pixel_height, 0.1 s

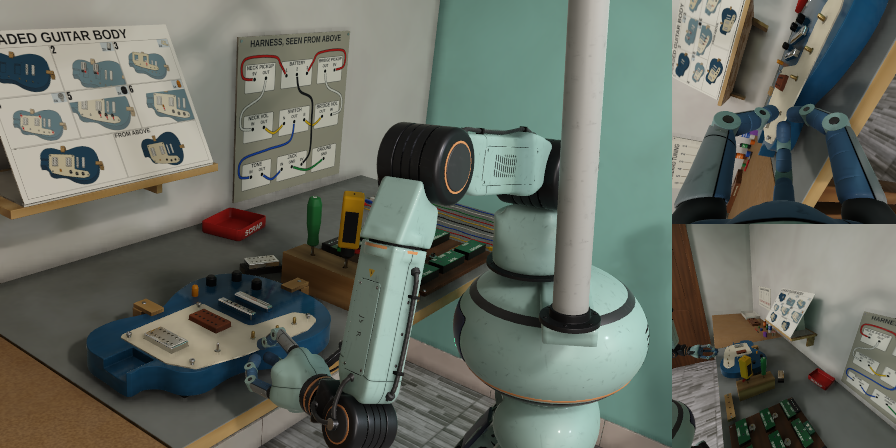R -67 602 1029, -56 12 82, 0 99 -14, 11, tips 0 -16 145, 11 6 145, -11 6 145. Base. Camera 626, 3 34 94, 100 -7 0

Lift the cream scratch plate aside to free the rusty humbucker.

R255367005515492501493t500499501i504502502m496503502 B500500500
